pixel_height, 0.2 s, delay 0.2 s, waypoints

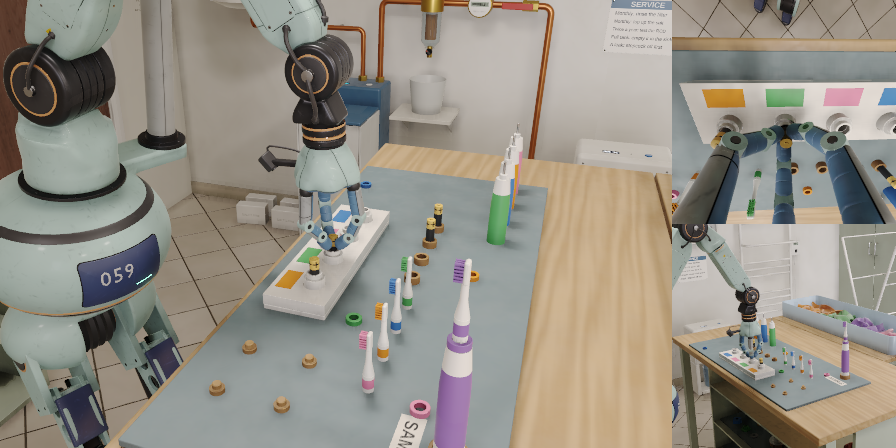R -8 416 818, 5 100 3, 76 -6 64, 7, tips 0 -9 145, 10 6 146, -12 6 146. Base. Camera 486, 0 43 90, 100 0 0

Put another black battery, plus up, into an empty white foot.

R330232079500500501507t500495500i504502500m496502500
